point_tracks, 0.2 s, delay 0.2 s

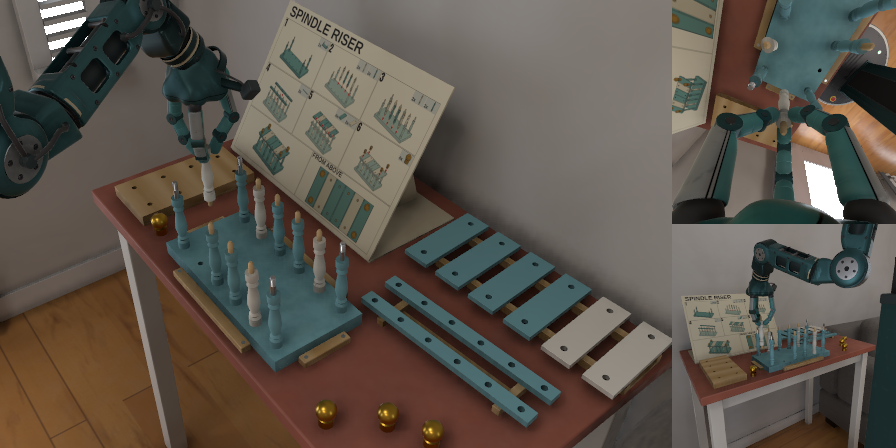R -198 -114 1086, -1 78 62, -84 33 -44, 13, tips 0 -15 152, 13 7 152, -13 7 152. Base. Camera 763, 1 -78 -62
0: (194.3, 74.2, 1.012)
1: (212.9, 144.0, 1.093)
2: (192.9, 150.3, 1.079)
3: (0.000, -0.015, 0.152)
4: (0.013, 0.007, 0.152)
5: (-0.013, 0.007, 0.152)
base: (0.000, 0.000, 0.000)

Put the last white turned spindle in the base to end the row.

0: (181.1, 113.9, 0.964)
1: (197.5, 185.0, 1.043)
2: (184.4, 189.6, 1.034)
3: (0.000, -0.008, 0.148)
4: (0.001, 0.001, 0.146)
5: (-0.001, 0.001, 0.146)
